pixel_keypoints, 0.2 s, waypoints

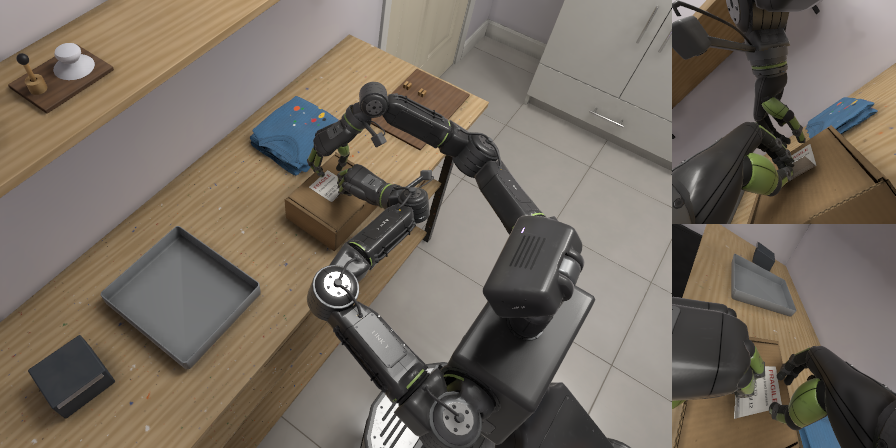R -15 -141 1424, -3 57 82, -96 22 -19, 32, tips 15 23 125, 23 70 125, 7 71 125, -10 41 66, -22 39 60. L 28 -93 1400, -45 18 87, 64 74 18, 0, tips 15 -41 123, 23 -51 124, 7 -51 125, -10 -43 56, -22 -42 51. Base. Camera 2015, 3 -57 -82

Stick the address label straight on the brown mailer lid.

R490387514498432512481437513t500500500i500500501m499501500r500500500l500500500 L534427503512450503507441503t502480491i497512494m498511494r500501501l500500500 B500501500
